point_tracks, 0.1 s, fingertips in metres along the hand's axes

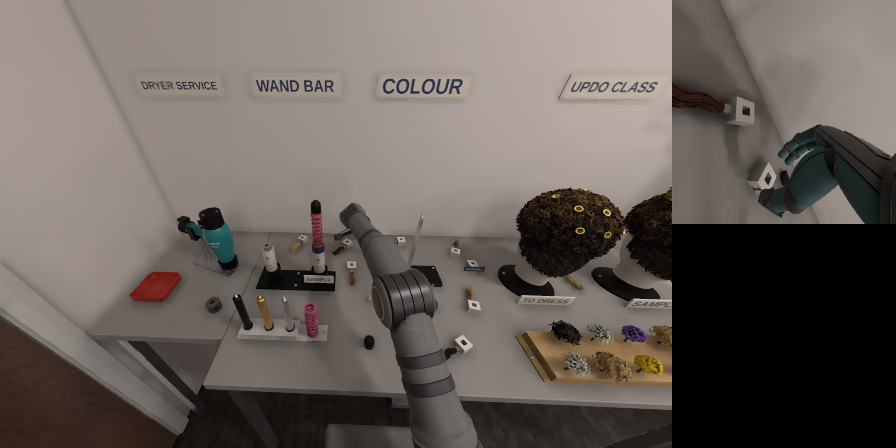R 120 63 835, 40 76 51, 7 -58 81, 43, tips 13 11 104, 17 67 105, 3 67 105. Base. Camera 577, 0 -82 -58
0: (355.8, 214.7, 0.774)
1: (367.7, 245.5, 0.809)
2: (366.9, 234.6, 0.861)
3 thumb: (0.013, 0.011, 0.104)
4 index: (0.017, 0.067, 0.105)
5 middle: (0.003, 0.067, 0.105)
base: (0.000, 0.000, 0.000)

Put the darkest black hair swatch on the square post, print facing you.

0: (356.8, 217.1, 0.776)
1: (368.9, 247.3, 0.813)
2: (367.5, 236.4, 0.864)
